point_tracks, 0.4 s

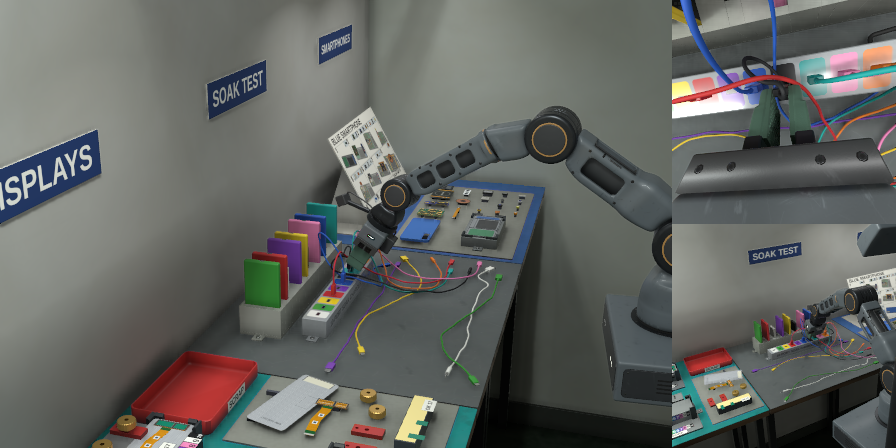R 47 79 1917, -48 77 43, 30 -32 90, 13. Base. Camera 802, 0 -94 -34
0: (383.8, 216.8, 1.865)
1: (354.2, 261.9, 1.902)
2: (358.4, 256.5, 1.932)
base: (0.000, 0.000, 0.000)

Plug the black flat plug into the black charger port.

0: (382.3, 218.1, 1.867)
1: (353.6, 262.0, 1.909)
2: (356.2, 258.7, 1.928)
